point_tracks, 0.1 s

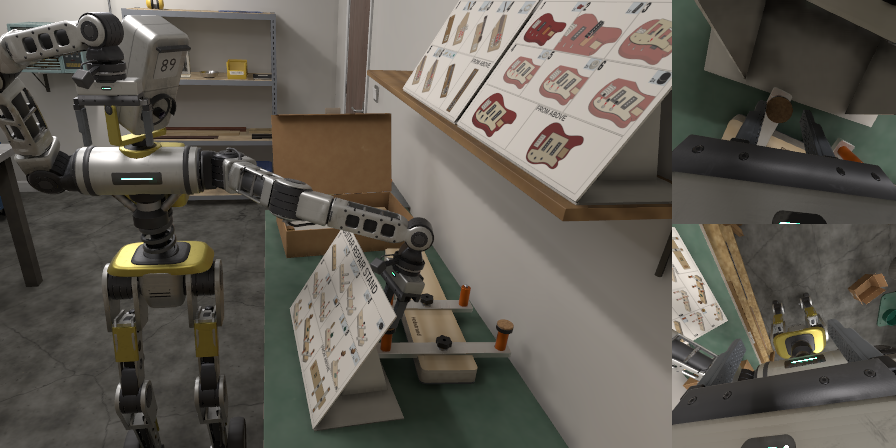R -445 -173 975, -4 91 42, -99 2 -14, 110. L 120 209 1088, -27 90 34, -31 -42 86, 46. Base. Camera 783, 4 -91 -42
0: (108.0, 78.2, 0.925)
1: (150.8, 138.7, 0.984)
2: (84.0, 138.7, 0.966)
10: (404.4, 269.0, 1.047)
11: (381.7, 306.3, 1.116)
12: (393.3, 323.1, 1.060)
base: (0.000, 0.000, 0.000)

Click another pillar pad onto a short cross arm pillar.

0: (107.9, 78.2, 0.925)
1: (150.7, 138.7, 0.984)
2: (84.0, 138.7, 0.967)
10: (405.7, 254.4, 1.075)
11: (383.5, 292.3, 1.142)
12: (397.8, 307.6, 1.089)
